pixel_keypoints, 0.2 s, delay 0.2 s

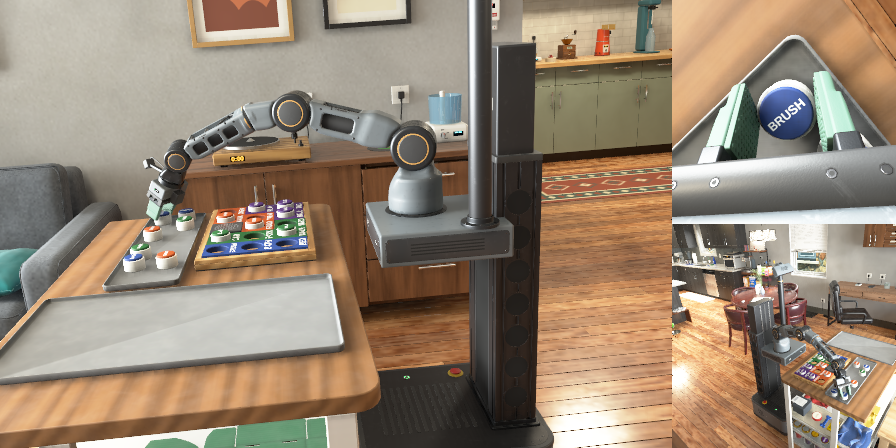R -494 -37 1785, -41 77 49, 47 -29 84, 45. Base. Camera 1291, -7 -95 -29

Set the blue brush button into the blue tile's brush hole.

R336417497317473499331466494 B500500500
